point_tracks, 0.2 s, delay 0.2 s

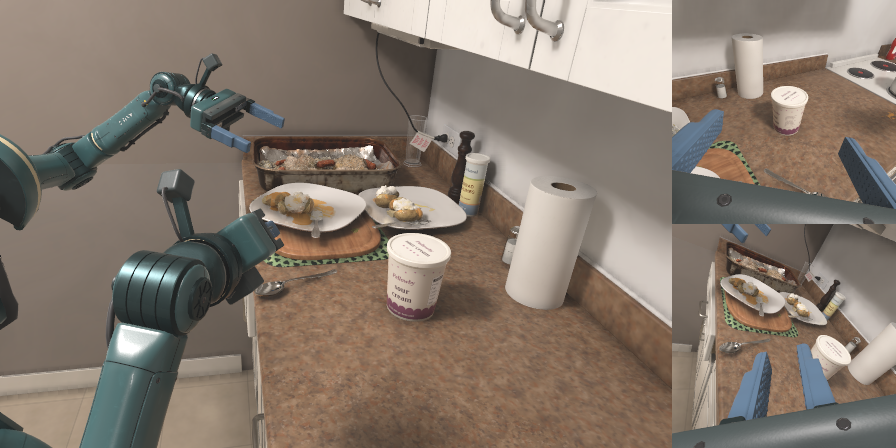R -95 17 599, 22 -18 96, 81 -51 -29, 26. L -139 -171 914, 88 44 -19, -42 51 -75, 110. Camera 1447, 5 -90 -44
0: (212.3, 262.8, 0.484)
1: (243.3, 246.2, 0.606)
2: (272.1, 227.6, 0.593)
10: (207.5, 106.1, 0.937)
11: (241.0, 145.2, 0.866)
12: (278.3, 119.3, 0.963)

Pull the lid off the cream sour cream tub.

0: (255.2, 279.3, 0.547)
1: (292.4, 264.6, 0.665)
2: (312.8, 242.3, 0.647)
10: (247.2, 134.5, 0.936)
11: (281.4, 178.1, 0.864)
12: (315.7, 152.6, 0.965)
